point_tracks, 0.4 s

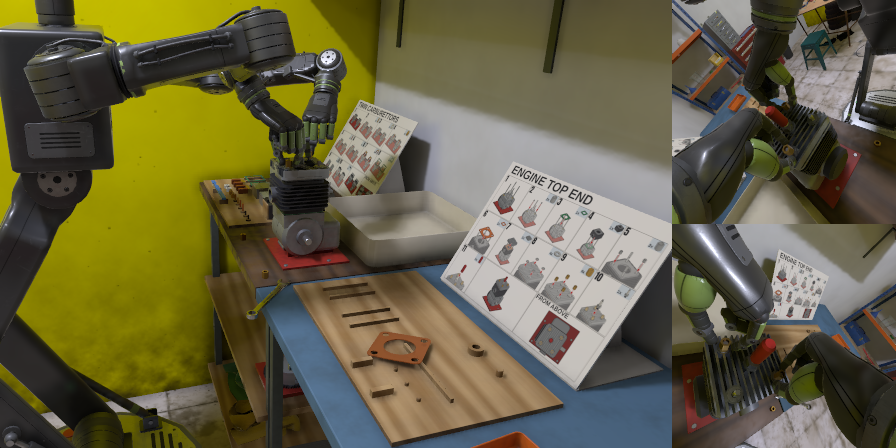R -104 -141 1272, 4 93 37, 91 12 -41, 8, tips 14 31 124, 15 63 125, 6 43 74, -10 40 66, -21 39 60. L -61 -171 1359, -11 95 29, 15 -28 95, 8, tips 15 -31 124, 15 -64 125, 6 -43 74, -10 -40 66, -21 -40 59. Base. Camera 559, 4 -94 -35
0: (283.7, 104.5, 1.227)
1: (282.2, 158.7, 1.277)
2: (293.2, 159.7, 1.266)
3: (0.014, 0.031, 0.124)
4: (0.015, 0.063, 0.125)
5: (0.006, 0.043, 0.074)
6: (-0.010, 0.040, 0.066)
7: (-0.021, 0.039, 0.060)
10: (313.8, 98.7, 1.324)
11: (310.1, 149.3, 1.373)
12: (307.8, 151.2, 1.346)
13: (0.015, -0.031, 0.124)
14: (0.015, -0.064, 0.125)
15: (0.006, -0.043, 0.074)
16: (-0.010, -0.040, 0.066)
17: (-0.021, -0.040, 0.059)
base: (0.000, 0.000, 0.000)

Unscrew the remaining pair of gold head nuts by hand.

0: (284.3, 104.8, 1.226)
1: (282.2, 159.1, 1.275)
2: (293.8, 159.6, 1.268)
3: (0.015, 0.031, 0.124)
4: (0.015, 0.064, 0.125)
5: (0.006, 0.044, 0.075)
10: (313.1, 98.6, 1.324)
11: (309.3, 149.3, 1.373)
12: (308.7, 151.4, 1.346)
13: (0.015, -0.030, 0.124)
15: (0.006, -0.043, 0.073)
16: (-0.010, -0.040, 0.065)
